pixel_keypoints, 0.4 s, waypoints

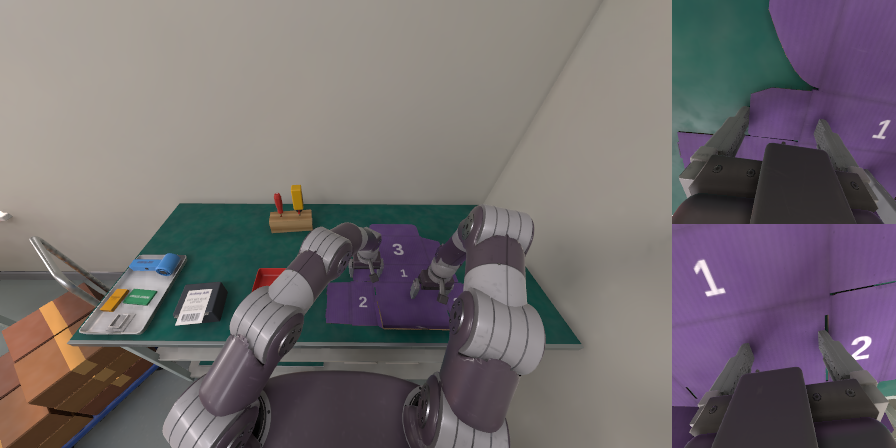R 330 254 809, 0 71 70, 100 1 -1, 94. L 113 190 873, 4 63 77, 100 -1 -5, 94. Base. Head 1 44. Camera 761, 0 -72 -70

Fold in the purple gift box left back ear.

R599579510572605509605606509 L533541483545566484516567485 B500500500
